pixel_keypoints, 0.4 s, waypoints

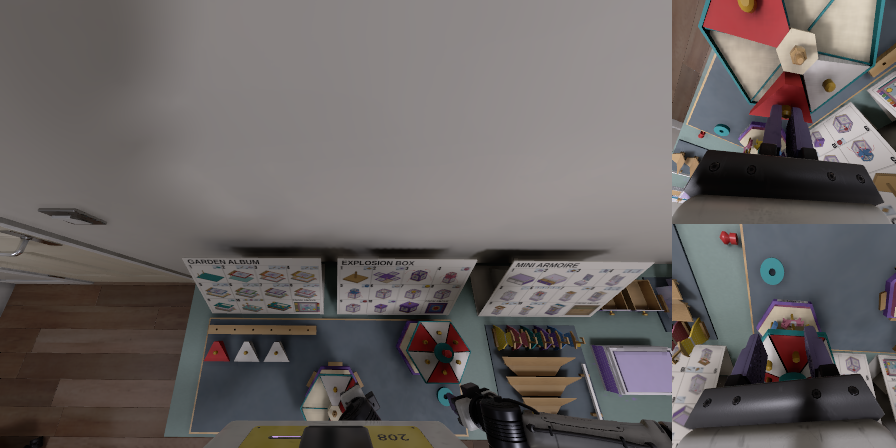R 336 465 656, 0 36 93, -97 23 -9, 48. L 55 473 659, 0 37 93, -48 -82 32, 10. Base. Head 0 69. Camera 994, 0 -36 -93

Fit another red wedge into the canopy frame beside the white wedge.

R650783500 L523784512517755508521767512 B500500500
